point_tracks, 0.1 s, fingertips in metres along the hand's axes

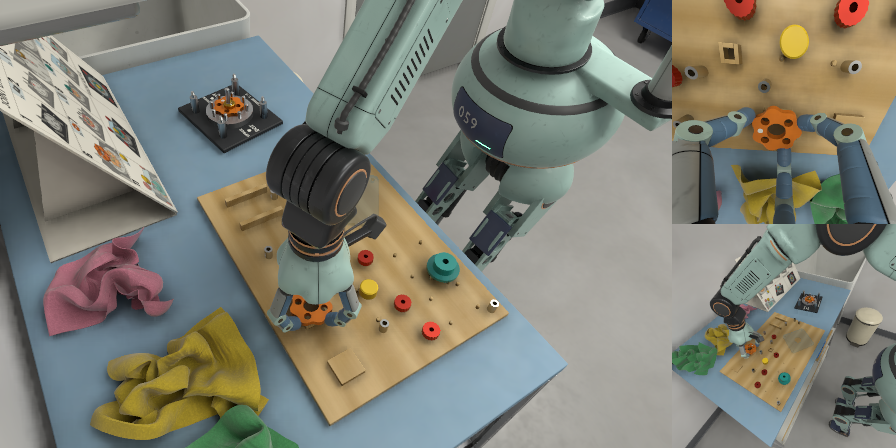R -31 114 644, -6 64 77, 11 77 -63, 50, tips 0 -45 146, 22 13 146, -24 14 147. Base. Camera 606, 6 -64 -77
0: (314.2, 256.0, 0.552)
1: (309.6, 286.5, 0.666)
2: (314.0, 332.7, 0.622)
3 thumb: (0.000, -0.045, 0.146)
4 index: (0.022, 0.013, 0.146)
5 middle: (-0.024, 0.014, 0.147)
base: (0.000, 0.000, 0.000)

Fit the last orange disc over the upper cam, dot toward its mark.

0: (305.8, 230.2, 0.559)
1: (306.7, 269.2, 0.668)
2: (302.3, 303.8, 0.634)
3 thumb: (0.000, -0.043, 0.146)
4 index: (0.019, 0.011, 0.145)
5 middle: (-0.021, 0.012, 0.146)
